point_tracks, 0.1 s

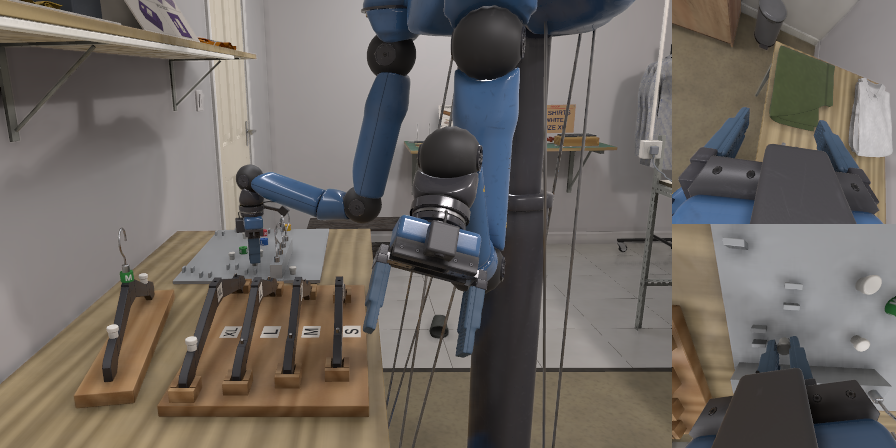R -227 93 1559, 2 97 26, -23 -25 94, 19. L 89 117 605, -23 90 -38, -97 -25 -1, 94. Base. Camera 528, -2 -97 -25
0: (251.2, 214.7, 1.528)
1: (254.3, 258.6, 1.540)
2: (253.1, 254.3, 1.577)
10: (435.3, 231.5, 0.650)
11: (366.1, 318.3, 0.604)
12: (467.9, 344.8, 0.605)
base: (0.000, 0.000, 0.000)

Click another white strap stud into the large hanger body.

0: (252.3, 206.2, 1.503)
1: (252.9, 249.7, 1.527)
2: (252.2, 247.4, 1.545)
10: (435.5, 231.6, 0.650)
11: (366.3, 318.4, 0.604)
12: (468.1, 344.9, 0.605)
